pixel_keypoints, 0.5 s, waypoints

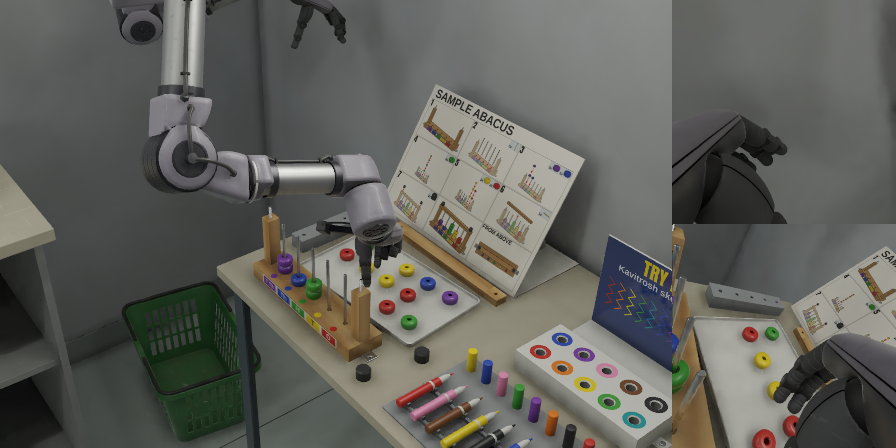R 62 84 1595, 0 83 55, 19 -54 82, 43, tips 15 18 125, 23 76 125, 5 75 125, -11 40 66, -27 38 59. L -42 -437 2070, 0 83 56, -93 20 -29, 96, tips 15 12 123, 26 -105 124, 5 -106 125, -16 -106 122, -40 -102 103. Base. Camera 1073, 0 -83 -55

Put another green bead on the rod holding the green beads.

R574550515570645513573611516t500501500i500500500m500500500r500501500l500500499 L481153500459230500504220500
